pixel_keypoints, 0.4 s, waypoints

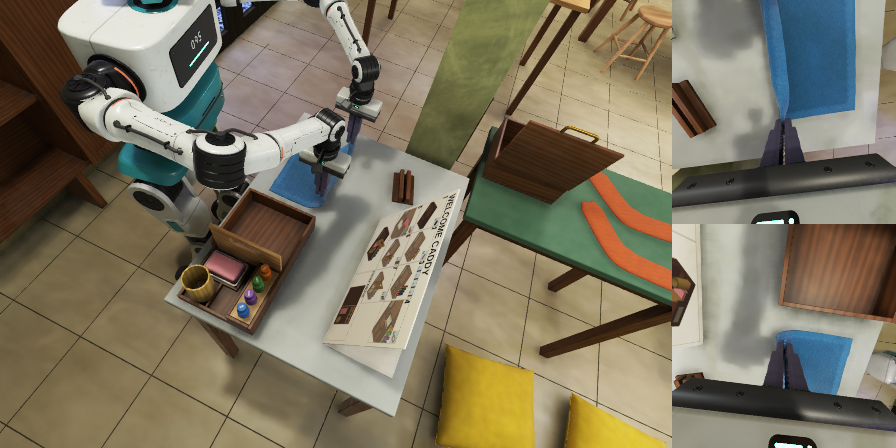R -44 -99 1049, -11 51 85, -91 -40 12, 4. L 52 -281 1169, -11 51 85, -91 -40 12, 4. Base. Camera 935, 10 -51 -86

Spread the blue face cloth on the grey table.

R501435534500473531496469530 L532354531524393527528395528 B500500500
